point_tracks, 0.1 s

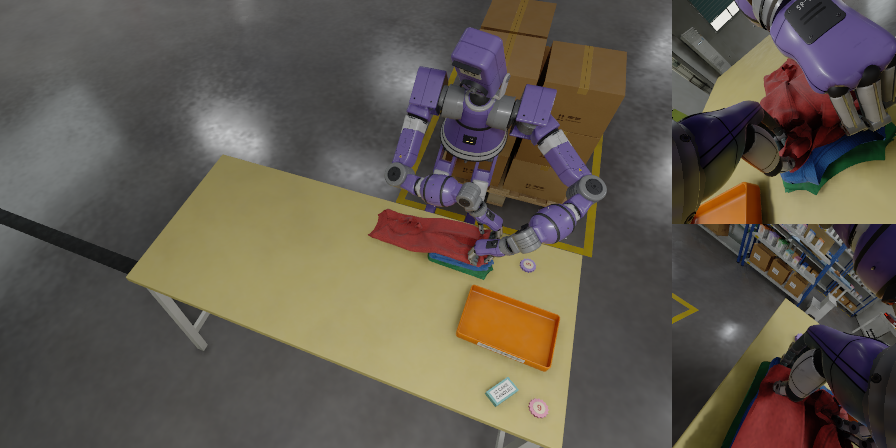R 573 34 1645, 5 60 80, 92 28 -27, 16, tips 15 31 124, 21 63 125, 4 62 125, -13 62 122. L 529 127 1579, 5 59 80, 92 28 -27, 17, tips 15 -31 125, 21 -63 125, 4 -62 125, -13 -63 122. Base. Camera 1432, -5 -59 -80
0: (493.7, 212.4, 1.548)
1: (481.2, 230.5, 1.650)
2: (490.9, 233.3, 1.640)
3: (0.015, 0.031, 0.124)
4: (0.021, 0.063, 0.125)
5: (0.004, 0.062, 0.125)
6: (-0.013, 0.062, 0.122)
10: (487.9, 239.2, 1.482)
11: (485.4, 259.3, 1.574)
12: (475.1, 256.2, 1.584)
13: (0.015, -0.031, 0.125)
14: (0.021, -0.063, 0.125)
15: (0.004, -0.062, 0.125)
16: (-0.013, -0.063, 0.122)
base: (0.000, 0.000, 0.000)

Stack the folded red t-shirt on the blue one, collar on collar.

0: (494.5, 212.6, 1.548)
1: (481.0, 230.4, 1.650)
2: (492.7, 233.7, 1.638)
3: (0.015, 0.027, 0.124)
4: (0.021, 0.066, 0.125)
5: (0.004, 0.066, 0.125)
6: (-0.013, 0.067, 0.122)
10: (488.8, 239.4, 1.482)
11: (487.3, 259.8, 1.572)
12: (475.1, 256.1, 1.584)
13: (0.015, -0.028, 0.125)
14: (0.021, -0.068, 0.125)
15: (0.004, -0.065, 0.125)
16: (-0.013, -0.066, 0.122)
